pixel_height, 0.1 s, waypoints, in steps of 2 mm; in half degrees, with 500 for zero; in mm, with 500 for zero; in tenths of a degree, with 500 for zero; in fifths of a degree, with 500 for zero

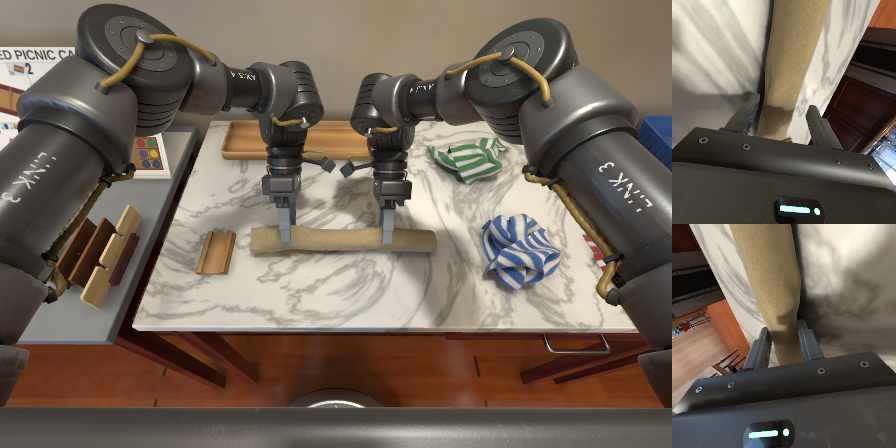R 104 539 359, -1 79 -61, 1 61 79, 36. L -99 528 363, -1 83 -56, 0 -56 -83, 66. Base. Head 0 54. Camera 1392, 0 81 58, 100 0 0

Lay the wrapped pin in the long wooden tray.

R384233426500500500498 L287224437516500500500 B500500500 E501500
